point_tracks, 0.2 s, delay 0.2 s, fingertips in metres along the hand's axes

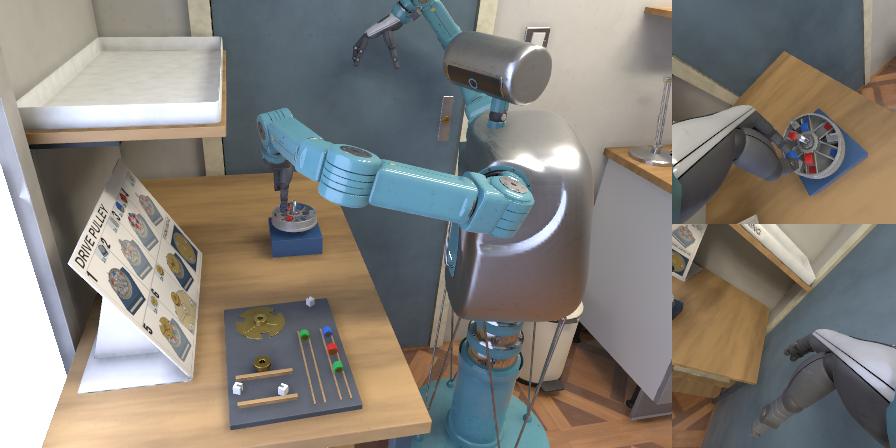R 117 -464 1488, -2 87 48, -98 -12 17, 96, tips 15 -12 123, 21 106 124, 4 106 125. L -127 -56 1254, 2 95 32, 18 31 -93, 2, tips 15 -34 124, 16 -58 125, 6 -45 63. Base. Camera 694, 2 -88 -48
0: (378.1, 18.0, 1.430)
1: (395.5, 63.8, 1.478)
2: (355.7, 61.0, 1.499)
3 thumb: (0.015, -0.012, 0.123)
4 index: (0.021, 0.106, 0.124)
5 middle: (0.004, 0.106, 0.125)
10: (280.2, 151.1, 1.216)
11: (283.1, 201.3, 1.244)
12: (282.3, 198.8, 1.265)
13 thumb: (0.015, -0.034, 0.124)
14 index: (0.016, -0.058, 0.125)
15 middle: (0.006, -0.045, 0.063)
base: (0.000, 0.000, 0.000)

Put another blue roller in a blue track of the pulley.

0: (378.1, 18.1, 1.430)
1: (395.5, 63.8, 1.478)
2: (355.7, 61.1, 1.498)
10: (279.6, 154.8, 1.238)
11: (282.2, 203.9, 1.267)
12: (281.5, 201.6, 1.286)
13 thumb: (0.016, -0.047, 0.120)
14 index: (0.018, -0.046, 0.121)
